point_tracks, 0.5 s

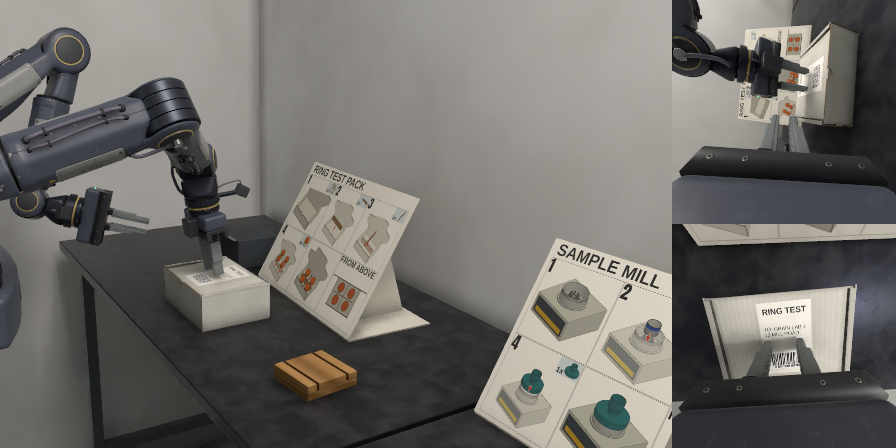R -253 87 1545, 10 94 33, 54 23 -81, 35. L -402 4 1553, 96 22 18, -24 96 11, 13. Base. Camera 587, 2 -97 -26
0: (203.2, 210.0, 1.506)
1: (207.1, 261.4, 1.567)
2: (217.9, 268.6, 1.523)
10: (82.0, 212.4, 1.531)
11: (139.4, 232.7, 1.555)
12: (142.7, 217.3, 1.552)
base: (0.000, 0.000, 0.000)

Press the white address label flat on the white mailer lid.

0: (201.9, 209.9, 1.504)
1: (205.7, 261.4, 1.566)
2: (216.5, 268.6, 1.521)
10: (78.9, 208.3, 1.538)
11: (136.1, 228.5, 1.562)
12: (139.4, 213.2, 1.559)
